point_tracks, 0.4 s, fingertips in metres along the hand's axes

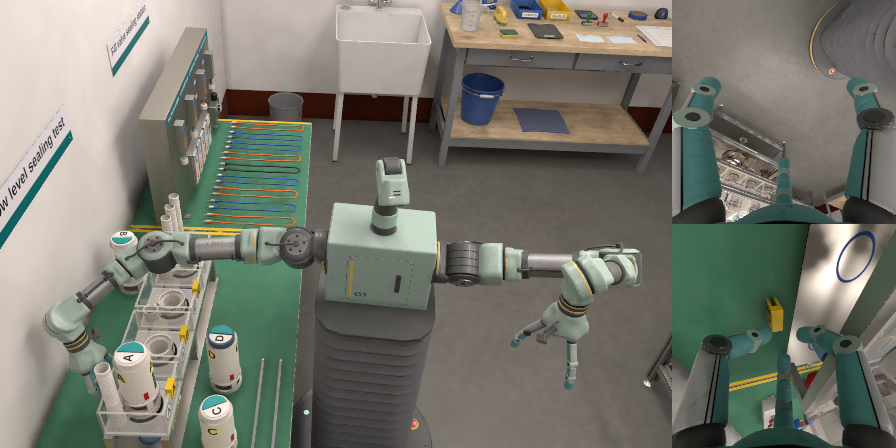R -610 432 1598, 28 83 48, 86 1 -51, 34, tips 0 -25 146, 21 13 147, -22 12 147. L 487 292 1356, -4 78 63, -94 -25 25, 142, tips 0 82 147, 71 -41 147, -71 -41 147. Base. Camera 1447, 5 -78 -63
0: (83.9, 352.7, 1.541)
1: (98.8, 384.3, 1.612)
2: (112.2, 387.3, 1.585)
3 thumb: (0.000, -0.025, 0.146)
4 index: (0.021, 0.013, 0.147)
5 middle: (-0.022, 0.012, 0.147)
10: (566.4, 316.2, 1.281)
11: (514.9, 341.7, 1.376)
12: (588.6, 363.7, 1.336)
13 thumb: (0.000, 0.082, 0.147)
14 index: (0.071, -0.041, 0.147)
15 middle: (-0.071, -0.041, 0.147)
base: (0.000, 0.000, 0.000)

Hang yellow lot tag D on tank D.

0: (85.4, 355.1, 1.547)
1: (100.2, 386.5, 1.618)
2: (113.5, 389.5, 1.590)
4 index: (0.022, 0.013, 0.146)
5 middle: (-0.021, 0.012, 0.147)
10: (566.4, 316.2, 1.281)
11: (514.9, 341.6, 1.376)
12: (588.6, 363.7, 1.336)
